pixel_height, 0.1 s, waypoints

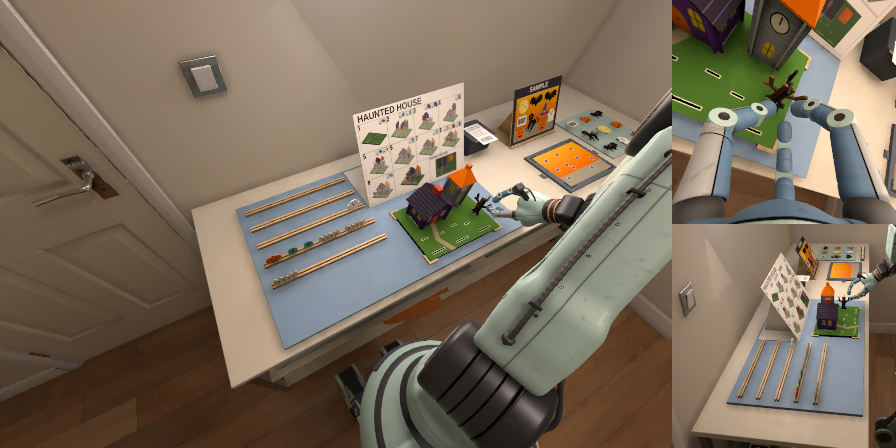R 488 613 493, -31 69 65, 89 -3 46, 20, tips 0 -19 146, 15 9 146, -15 9 147. Base. Camera 709, 0 82 57, 100 0 0

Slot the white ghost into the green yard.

R509206130500500500502t500499501i500500500m500500500 B500500500
